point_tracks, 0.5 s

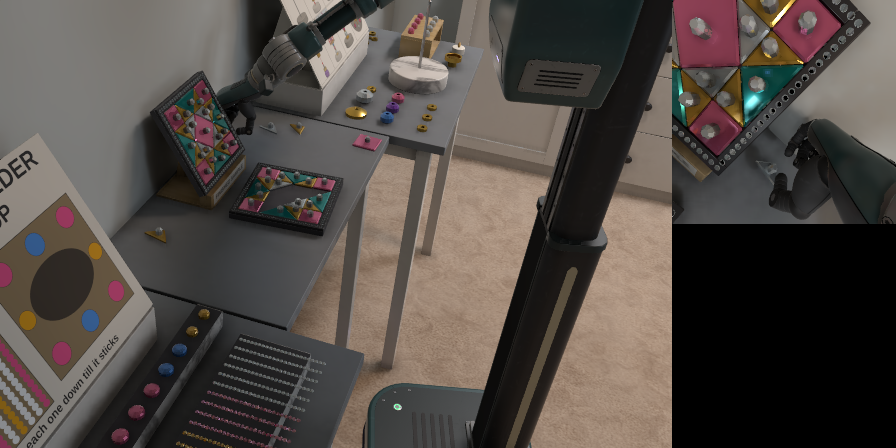R -236 -200 1590, -12 80 59, -99 -16 1, 14, tips 17 27 107, 17 67 107, 6 43 74, -10 40 66, -21 39 59. Base. Camera 1640, 8 -80 -60
0: (231.1, 83.8, 1.519)
1: (236.5, 134.3, 1.590)
2: (221.6, 131.9, 1.590)
3: (0.017, 0.027, 0.107)
4: (0.017, 0.067, 0.107)
5: (0.006, 0.043, 0.074)
6: (-0.010, 0.040, 0.066)
7: (-0.021, 0.039, 0.059)
base: (0.000, 0.000, 0.000)

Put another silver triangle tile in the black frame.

0: (231.3, 90.1, 1.528)
1: (236.1, 139.9, 1.599)
2: (221.3, 137.4, 1.599)
3: (0.017, 0.026, 0.107)
